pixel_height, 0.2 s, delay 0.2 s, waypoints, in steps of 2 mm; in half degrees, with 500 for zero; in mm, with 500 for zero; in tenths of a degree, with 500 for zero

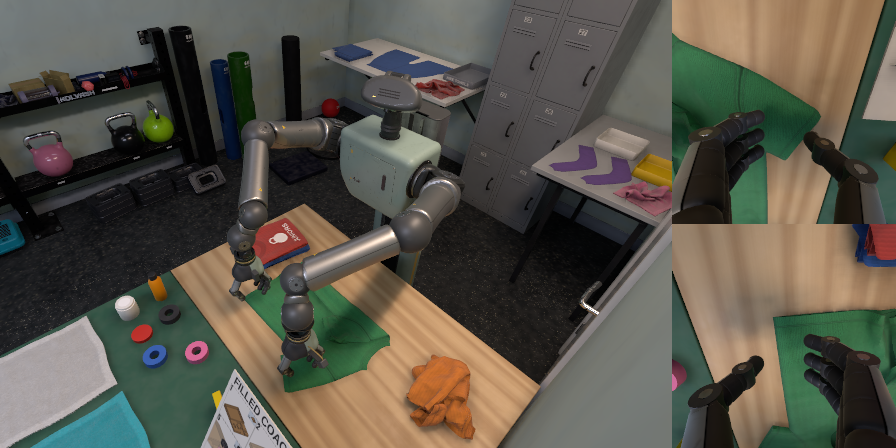R -235 956 755, 0 100 0, 75 0 66, 46, tips 0 -33 145, 23 31 147, 0 31 146, -23 31 147. L -65 955 513, 0 100 1, -75 0 -66, 45, tips 0 32 145, 23 -30 147, 0 -30 147, -23 -30 146. Base. Camera 1824, 2 66 75, 100 -3 0

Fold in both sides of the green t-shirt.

R251290434500500500499t500500500i500500500m500499500r500500500 L299364434500500500501t500501500i500500500m500499500r500500501 B500500500
